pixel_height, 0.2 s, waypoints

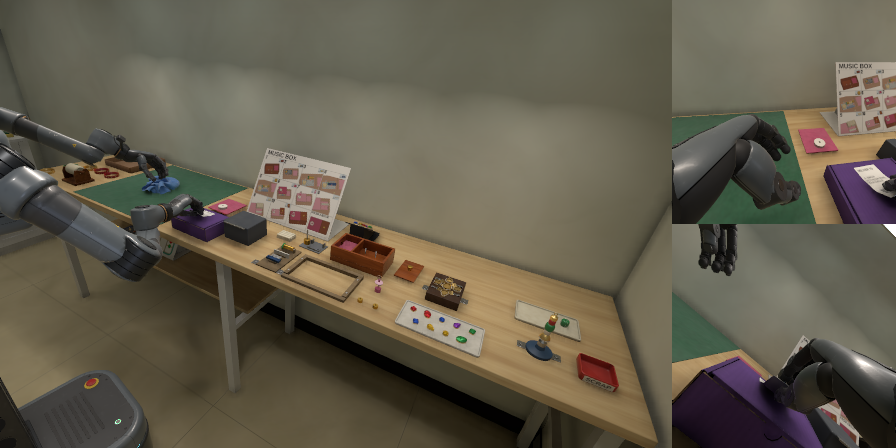R -501 590 1178, 34 72 60, 29 -69 66, 0, tips 17 42 123, 24 55 124, 6 55 125, -13 52 121. L -680 498 1305, 57 80 -20, -34 2 -94, 41, tips 17 -18 123, 26 -75 125, 6 -75 124, -15 -75 121. Base. Camera 670, 3 45 89, 100 -7 0

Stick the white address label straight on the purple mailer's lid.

R194212077493500504500t500500500r500500500 L158175172500500500501t500500500i500500500m500501500r500500500 B500500500
